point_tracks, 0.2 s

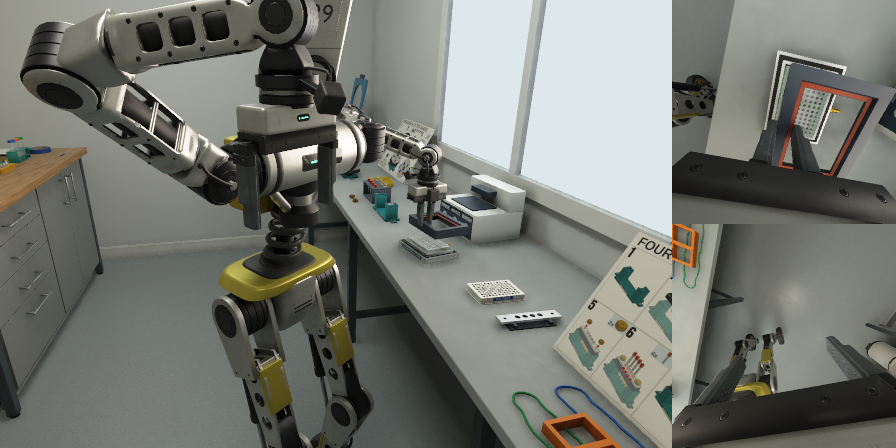R -54 -23 545, 0 94 35, -67 26 -70, 110. L 278 -8 1406, -1 94 35, 93 -12 34, 21. Base. Camera 604, 0 -94 -35
0: (287.1, 102.5, 0.503)
1: (327.1, 192.7, 0.590)
2: (247.9, 218.0, 0.500)
10: (426.6, 183.3, 1.365)
11: (429.3, 219.6, 1.413)
12: (418.0, 221.2, 1.399)
base: (0.000, 0.000, 0.000)

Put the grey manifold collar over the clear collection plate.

0: (287.1, 102.7, 0.502)
1: (327.1, 192.9, 0.590)
2: (247.9, 218.3, 0.499)
10: (419.4, 189.8, 1.378)
11: (419.6, 225.9, 1.424)
12: (413.9, 226.7, 1.416)
